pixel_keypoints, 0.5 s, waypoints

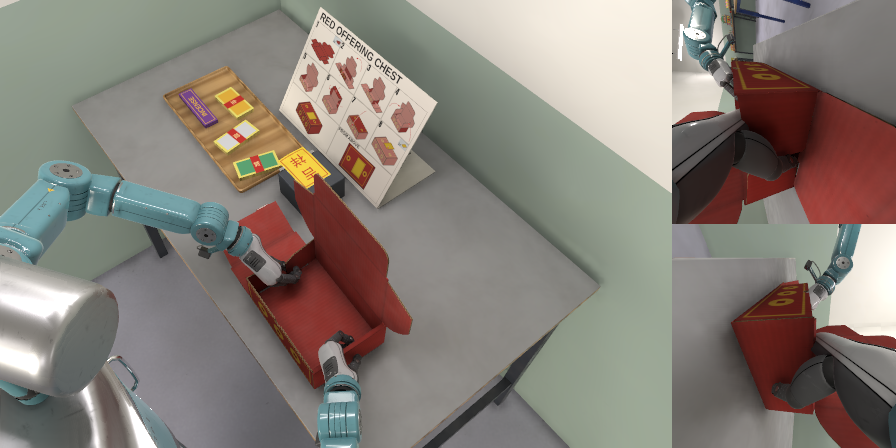R 36 262 1194, 49 2 87, -54 -77 33, 4, tips 14 39 123, 20 56 124, 4 60 123. L -101 103 1324, 55 9 83, -54 -72 44, 0, tips 18 -42 123, 20 -54 125, 4 -53 123. Base. Camera 1173, -1 -56 -83

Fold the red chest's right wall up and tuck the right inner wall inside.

R492720492520697499515685494t503516494i500490497m499496499 L419567503452564503456574503t501475488i500514494m501510495
